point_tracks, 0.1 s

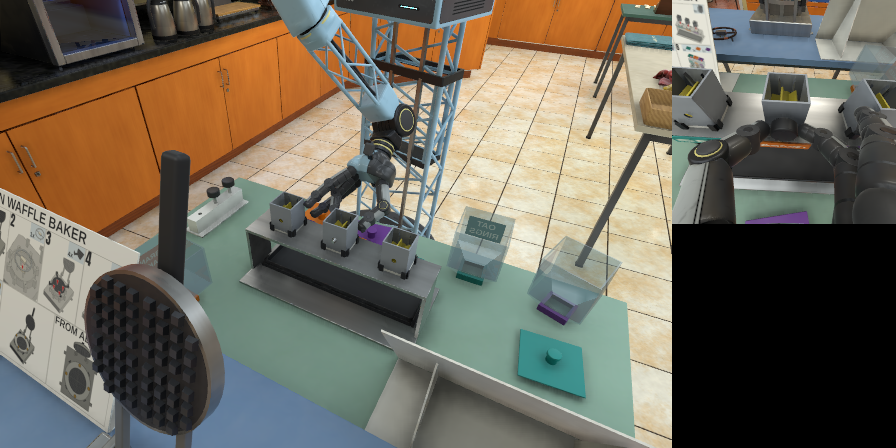R 35 -12 922, -40 88 -27, -89 -29 36, 36, tips 0 -32 176, 30 100 175, 0 28 178, -30 103 173. Camera 732, 2 -79 -61
0: (369.4, 174.0, 0.955)
1: (361.2, 221.2, 0.912)
2: (339.2, 214.3, 0.932)
3: (0.000, -0.032, 0.176)
4: (0.030, 0.100, 0.175)
5: (0.000, 0.028, 0.178)
6: (-0.030, 0.103, 0.173)

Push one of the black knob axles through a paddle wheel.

0: (369.3, 174.1, 0.954)
1: (364.0, 222.3, 0.909)
2: (336.3, 213.5, 0.934)
3: (0.000, -0.038, 0.176)
4: (0.030, 0.116, 0.165)
5: (0.000, 0.037, 0.178)
6: (-0.030, 0.119, 0.162)
